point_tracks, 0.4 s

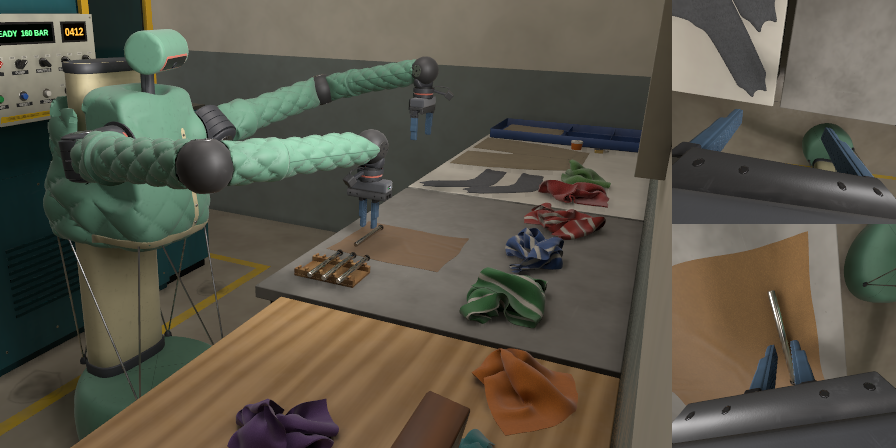R 87 -3 1722, -2 95 32, -88 -17 45, 20. L 286 -304 2153, -2 95 32, -51 27 -82, 110. Base. Camera 1393, 2 -95 -32
0: (369.1, 178.4, 1.684)
1: (374.2, 223.0, 1.713)
2: (360.7, 220.5, 1.731)
10: (422.4, 96.6, 2.115)
11: (412.2, 135.6, 2.100)
12: (427.6, 129.8, 2.206)
base: (0.000, 0.000, 0.000)

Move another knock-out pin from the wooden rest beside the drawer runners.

0: (359.3, 175.7, 1.618)
1: (364.8, 222.1, 1.647)
2: (350.8, 219.5, 1.665)
10: (422.2, 96.4, 2.114)
11: (412.1, 135.5, 2.099)
12: (427.5, 129.6, 2.205)
